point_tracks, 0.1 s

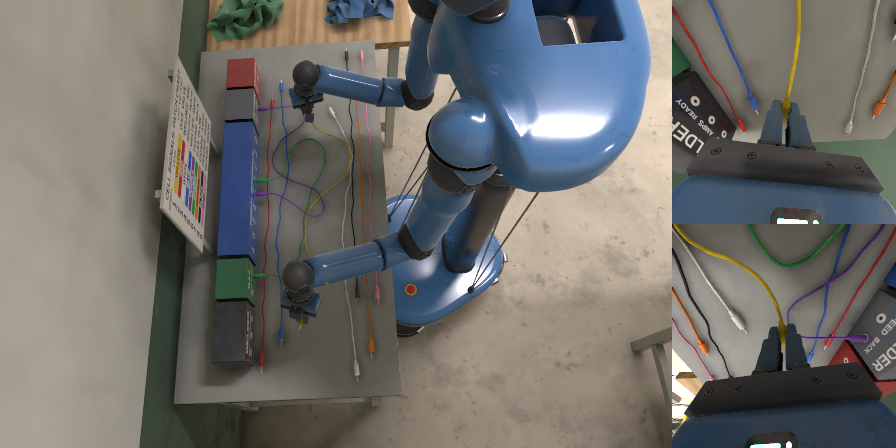R -94 -368 1686, -5 19 98, -95 29 -11, 11. L -89 249 1433, 0 56 83, 95 24 -17, 12. Base. Camera 2343, -6 -38 -92
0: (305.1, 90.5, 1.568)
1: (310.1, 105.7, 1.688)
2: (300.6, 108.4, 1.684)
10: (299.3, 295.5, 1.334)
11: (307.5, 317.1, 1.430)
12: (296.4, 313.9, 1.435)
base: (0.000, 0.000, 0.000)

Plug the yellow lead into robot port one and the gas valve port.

0: (303.5, 103.3, 1.547)
1: (305.2, 119.1, 1.665)
2: (299.3, 121.4, 1.662)
10: (297.5, 292.5, 1.333)
11: (302.2, 313.6, 1.431)
12: (295.6, 310.6, 1.435)
